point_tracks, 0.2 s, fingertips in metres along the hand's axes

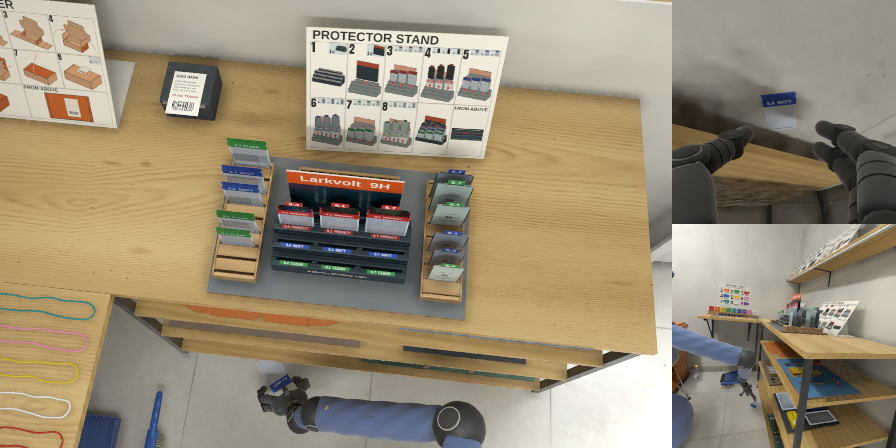R -177 523 2030, -29 -10 95, -90 36 -24, 80, tips 0 -52 177, 15 50 178, -15 50 178. Base. Camera 2200, 0 -36 -93
0: (288.1, 400.2, 1.916)
1: (294.0, 380.0, 2.042)
2: (265.2, 393.0, 2.018)
3 thumb: (0.000, -0.052, 0.177)
4 index: (0.015, 0.050, 0.178)
5 middle: (-0.015, 0.050, 0.178)
base: (0.000, 0.000, 0.000)

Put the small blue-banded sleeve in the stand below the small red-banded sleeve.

0: (287.3, 394.3, 1.952)
1: (292.9, 374.5, 2.078)
2: (264.5, 387.4, 2.054)
4 index: (0.015, 0.051, 0.178)
5 middle: (-0.015, 0.051, 0.179)
base: (0.000, 0.000, -0.001)
